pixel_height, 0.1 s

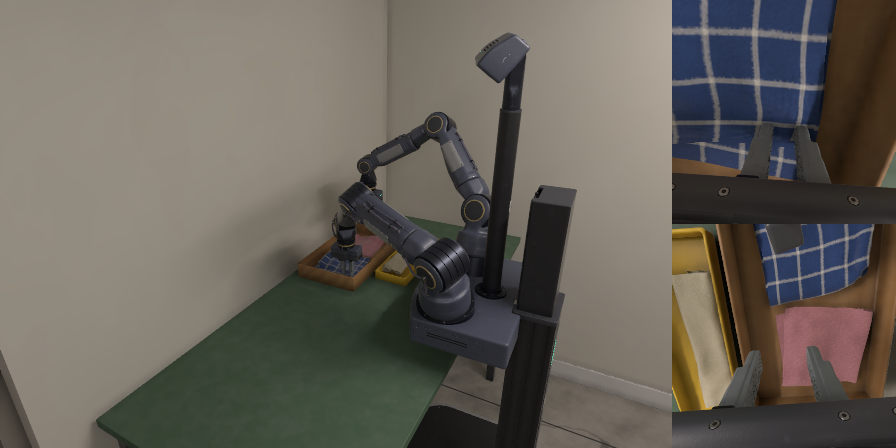R 103 740 1740, 0 100 0, -87 0 50, 42. L 13 901 1578, 2 100 3, 90 0 -44, 20. Base. Camera 922, -1 40 92, 100 4 0

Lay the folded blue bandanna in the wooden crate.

R367217182 L346273018500500500501 B500500500
